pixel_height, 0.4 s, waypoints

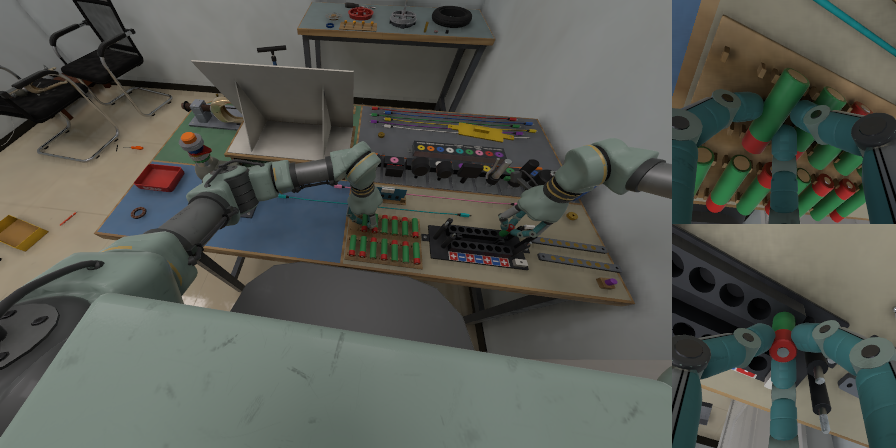R 491 544 315, 0 100 0, 99 0 -14, 13, tips 0 -15 146, 13 7 147, -12 6 146. L 98 592 366, 20 98 -3, 61 -10 79, 17, tips 0 14 147, 21 -12 147, -10 -6 148. Base. Camera 616, 0 86 51, 100 0 0

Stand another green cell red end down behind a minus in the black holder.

R511226072500500500488t500508496i489493494m511495495 L367220022500500500483t500485493i481510491m518510488 B500500500
